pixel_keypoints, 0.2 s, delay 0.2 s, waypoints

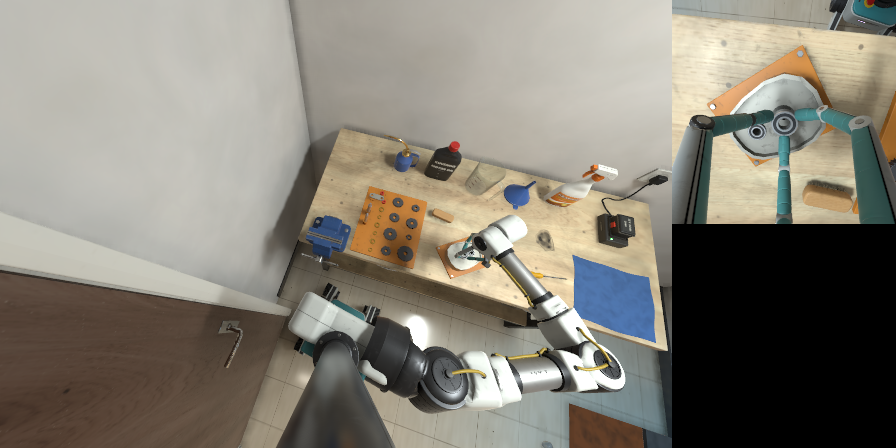R 524 124 1055, 1 36 93, -74 -62 25, 30, tips 0 -21 199, 19 11 199, -18 11 199. Base. Camera 1095, -1 -36 -93

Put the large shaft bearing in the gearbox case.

R640532512629549513622541509t500512497i485492495m513492495 B500501500
